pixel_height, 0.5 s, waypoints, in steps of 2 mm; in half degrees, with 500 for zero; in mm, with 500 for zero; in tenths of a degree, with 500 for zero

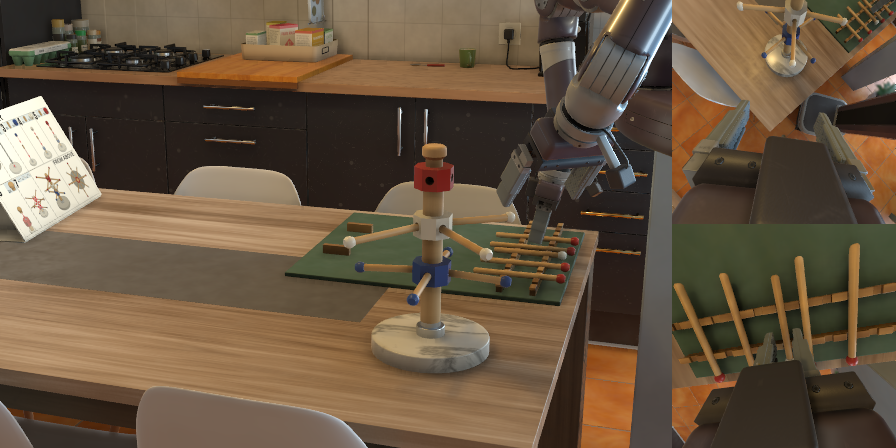R 416 634 2034, -20 98 6, 32 0 95, 26. L 270 346 1311, -22 79 58, 94 0 35, 94. Base. Camera 1445, 0 29 96, 100 1 0

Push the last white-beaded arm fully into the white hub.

R531250387500500500474 L539189550
